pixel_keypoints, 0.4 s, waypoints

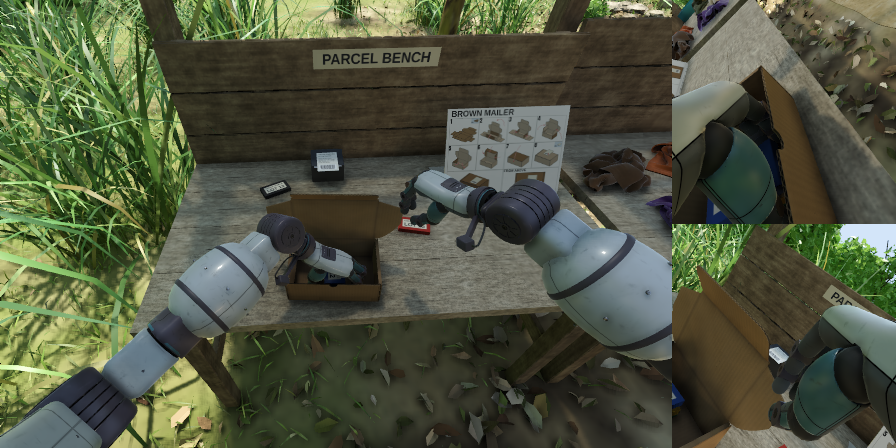R 174 -26 740, -23 37 90, -49 -84 23, 11, tips 22 42 153, 29 72 155, 5 74 154. L -3 166 877, 1 62 79, -100 6 -4, 94, tips 20 1 153, 29 -114 154, 6 -114 154. Base. Head 0 46. Camera 766, 0 -70 -72

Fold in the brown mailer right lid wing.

R612439594584486570579477563t500506500i500492500m500493500 L496560514478596512517593512t501497501i501500500m500501501 B500500500 E499500
